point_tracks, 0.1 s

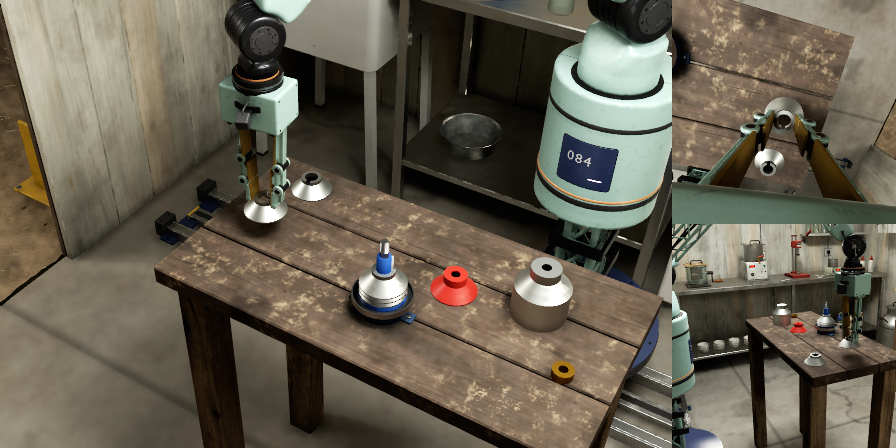R -138 -65 1693, -1 77 63, -90 -28 34, 41. Camera 1124, 0 -77 -64
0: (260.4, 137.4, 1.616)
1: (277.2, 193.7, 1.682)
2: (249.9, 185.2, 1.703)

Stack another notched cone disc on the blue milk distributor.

0: (271.9, 124.8, 1.567)
1: (286.3, 183.3, 1.633)
2: (264.1, 174.1, 1.655)
